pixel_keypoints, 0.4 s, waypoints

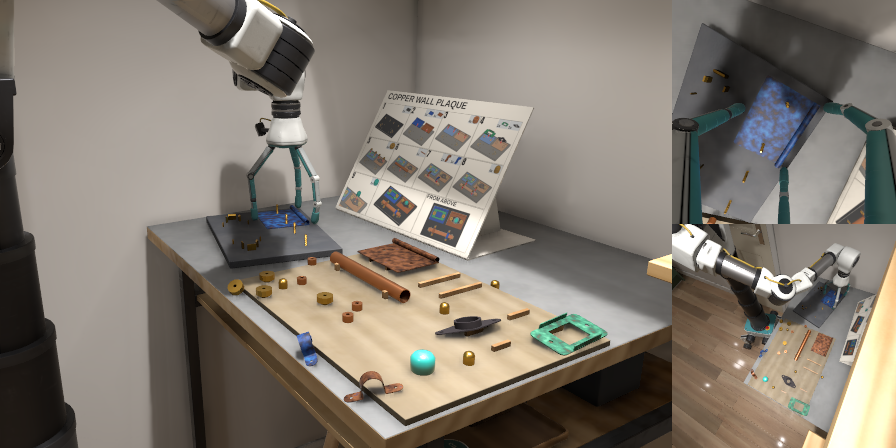R -100 -25 1367, 1 96 29, 95 -10 30, 134, tips 0 -73 199, 64 37 199, -64 37 200. Base. Camera 406, -1 -96 -29

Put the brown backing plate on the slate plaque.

R462376472428467473497458473t500500500i500500500m500500500 B500500500
